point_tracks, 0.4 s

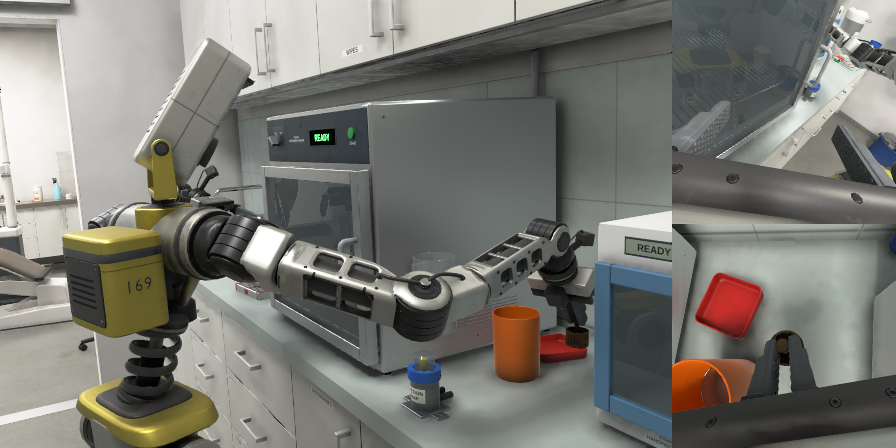R 457 177 1135, 45 73 51, 70 7 -71, 12. L -221 -5 1417, 86 34 -39, -45 11 -89, 110. Base. Camera 499, -6 -99 -15
0: (559.0, 272.4, 1.074)
1: (566.9, 314.4, 1.147)
2: (583.5, 317.5, 1.124)
10: (202.9, 204.2, 1.464)
11: (225.1, 223.8, 1.360)
12: (257.2, 217.9, 1.475)
base: (0.000, 0.000, 0.000)

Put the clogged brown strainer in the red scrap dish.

0: (571.3, 278.6, 1.085)
1: (578.7, 319.6, 1.158)
2: (589.6, 321.2, 1.144)
